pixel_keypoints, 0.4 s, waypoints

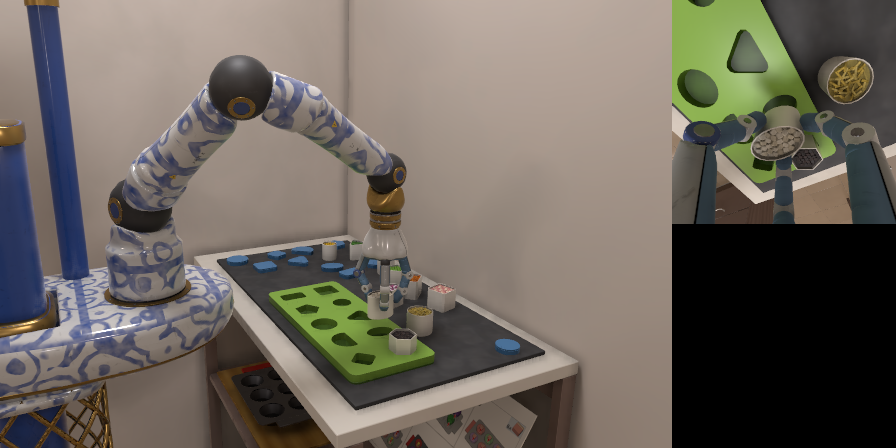R 94 147 1138, 0 96 28, 84 15 -52, 38, tips 0 -29 146, 22 14 146, -23 13 146. Base. Camera 542, 0 -96 -27

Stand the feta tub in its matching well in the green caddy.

R548546508537628504555635511t500508497i492496497m509494497 B500500500
